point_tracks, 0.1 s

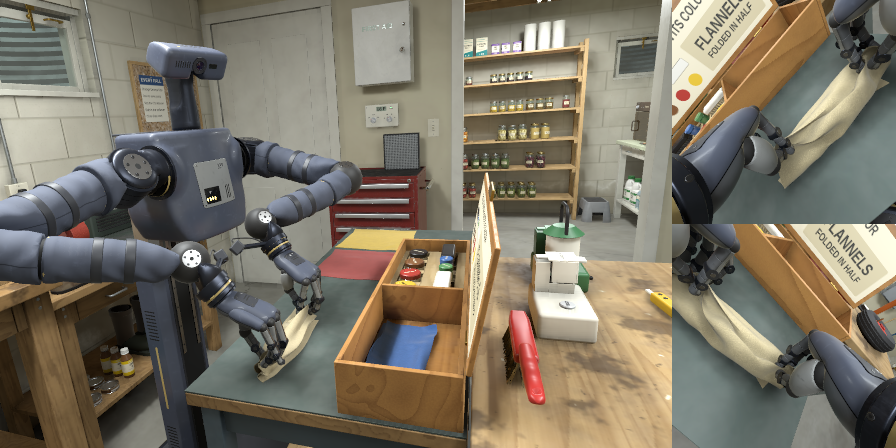R -132 243 782, 10 97 24, 99 -8 -9, 0, tips 16 43 122, 23 55 126, 4 59 124, -13 52 122, -28 87 110. L -76 196 950, 9 97 24, -84 -5 53, 0, tips 11 -46 118, 20 -40 122, 5 -62 124, -13 -47 122, -27 -48 110. Base. Camera 432, -7 -97 -25
0: (254.7, 293.5, 0.754)
1: (258.8, 353.5, 0.783)
2: (269.3, 353.0, 0.781)
3: (0.016, 0.043, 0.122)
4: (0.023, 0.055, 0.126)
5: (0.004, 0.059, 0.124)
6: (-0.013, 0.052, 0.122)
7: (-0.028, 0.087, 0.110)
10: (295.2, 259.5, 0.921)
11: (297.9, 309.0, 0.955)
12: (305.0, 310.4, 0.944)
13: (0.011, -0.046, 0.118)
14: (0.020, -0.040, 0.122)
15: (0.005, -0.062, 0.124)
16: (-0.013, -0.047, 0.122)
17: (-0.027, -0.048, 0.110)
base: (0.000, 0.000, 0.000)

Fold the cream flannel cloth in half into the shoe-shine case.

0: (256.5, 297.7, 0.756)
1: (259.9, 357.5, 0.784)
2: (270.4, 357.1, 0.783)
3: (0.019, 0.067, 0.109)
4: (0.019, 0.033, 0.116)
5: (0.004, 0.052, 0.121)
7: (-0.027, 0.087, 0.110)
10: (296.7, 262.9, 0.923)
11: (298.8, 312.1, 0.957)
12: (305.9, 313.6, 0.946)
13: (0.018, -0.060, 0.111)
14: (0.018, -0.029, 0.115)
15: (0.005, -0.058, 0.122)
